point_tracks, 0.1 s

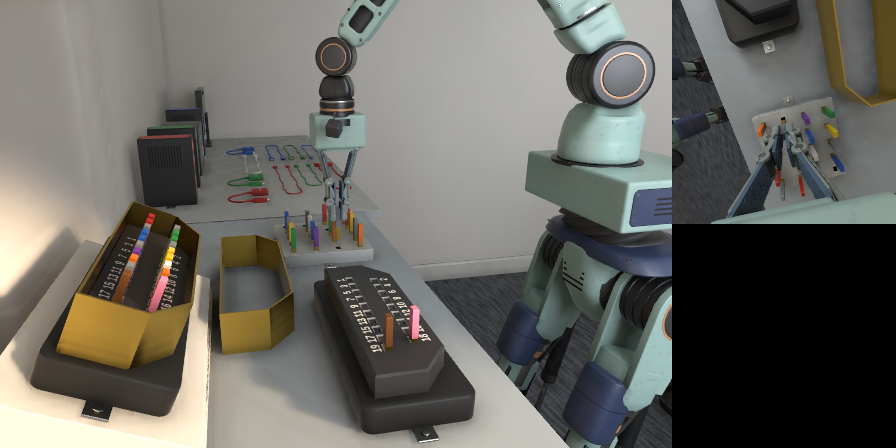R 3 -28 1018, 1 95 31, -98 7 -18, 7. Base. Camera 394, -1 -95 -31
0: (336.3, 146.4, 0.981)
1: (343.5, 208.1, 1.021)
2: (329.9, 209.0, 1.016)
base: (0.000, 0.000, 0.000)

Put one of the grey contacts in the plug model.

0: (337.3, 127.7, 0.951)
1: (343.1, 192.1, 0.990)
2: (332.6, 192.7, 0.986)
